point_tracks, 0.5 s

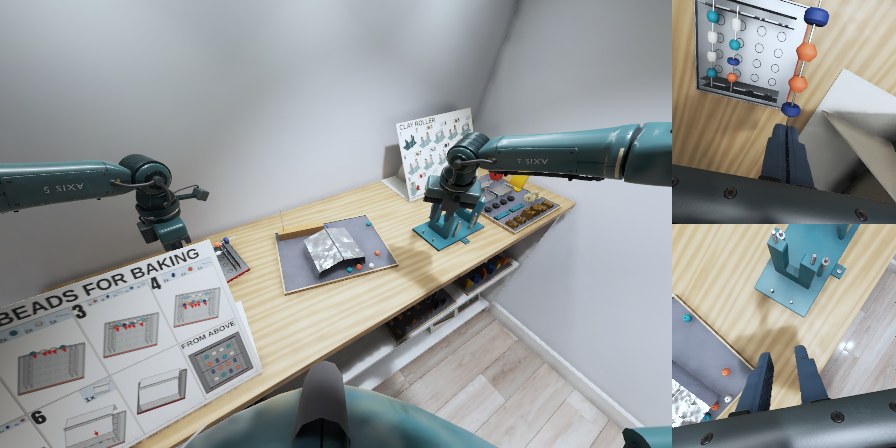R 273 -22 634, 9 54 84, 96 18 -23, 24. L -354 78 555, -7 80 60, 68 48 -55, 1. Base. Camera 571, 0 -76 -65
0: (453.3, 183.8, 0.534)
1: (430.1, 213.2, 0.639)
2: (447.8, 216.2, 0.629)
10: (162.1, 214.3, 0.483)
11: (182.2, 259.6, 0.549)
12: (179.1, 254.5, 0.561)
base: (0.000, 0.000, 0.000)

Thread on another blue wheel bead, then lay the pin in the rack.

0: (453.2, 183.8, 0.534)
1: (430.0, 213.2, 0.639)
2: (447.7, 216.2, 0.629)
10: (167.6, 224.5, 0.555)
11: (184.8, 263.4, 0.621)
12: (182.2, 259.0, 0.632)
